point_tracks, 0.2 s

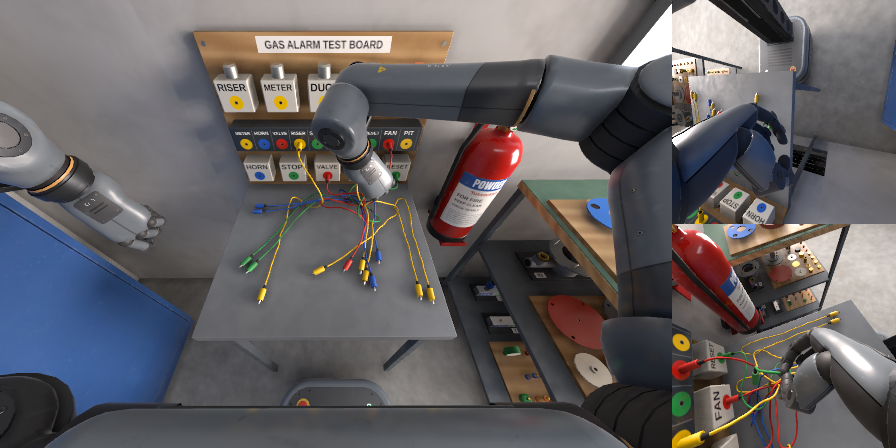R 82 -104 539, -4 -6 100, 69 72 7, 0, tips 16 42 106, 24 48 108, 6 45 64, -14 43 56. L -372 -3 430, -30 0 95, -63 -75 -20, 7, tips 17 -30 107, 25 -63 108, 6 -44 75, -13 -40 67. Base. Head 0 50. Camera 1281, 0 -65 -76
0: (381.4, 171.4, 0.420)
1: (366.4, 176.7, 0.539)
2: (372.1, 182.8, 0.540)
3: (0.016, 0.042, 0.106)
4: (0.024, 0.048, 0.108)
5: (0.006, 0.045, 0.064)
6: (-0.014, 0.043, 0.056)
10: (96.3, 221.6, 0.315)
11: (135.3, 216.4, 0.427)
12: (146.5, 226.8, 0.432)
13: (0.017, -0.030, 0.107)
14: (0.025, -0.063, 0.108)
15: (0.006, -0.044, 0.075)
16: (-0.013, -0.040, 0.067)
base: (0.000, 0.000, 0.000)
head: (-0.001, 0.869)

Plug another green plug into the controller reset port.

0: (384.2, 175.5, 0.411)
1: (366.1, 180.7, 0.529)
2: (372.4, 186.4, 0.531)
3: (0.020, 0.055, 0.099)
4: (0.023, 0.036, 0.099)
6: (-0.013, 0.043, 0.056)
10: (96.3, 221.7, 0.315)
11: (135.3, 216.4, 0.427)
12: (146.5, 226.9, 0.432)
13: (0.017, -0.030, 0.108)
